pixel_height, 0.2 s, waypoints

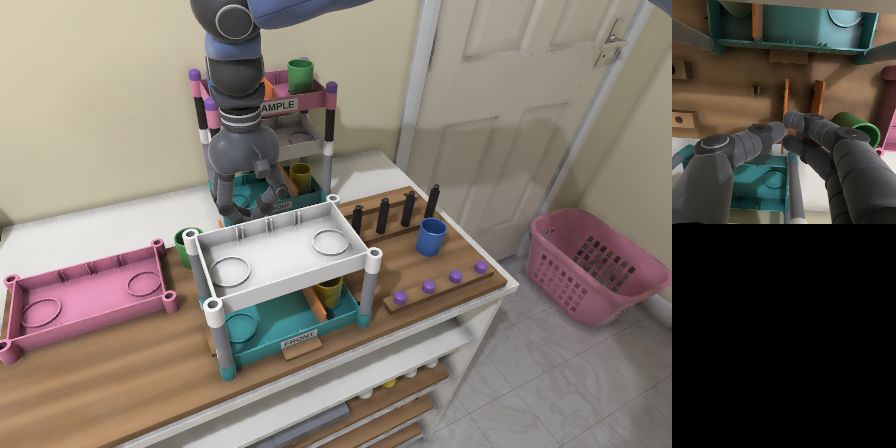R -123 471 556, 1 100 0, -90 1 -44, 0, tips 0 -10 173, 15 8 176, -15 9 175. Base. Camera 577, 4 66 75, 100 -6 0

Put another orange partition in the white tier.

R252219093500501501511t500492503i500508503m500507503 B500500500
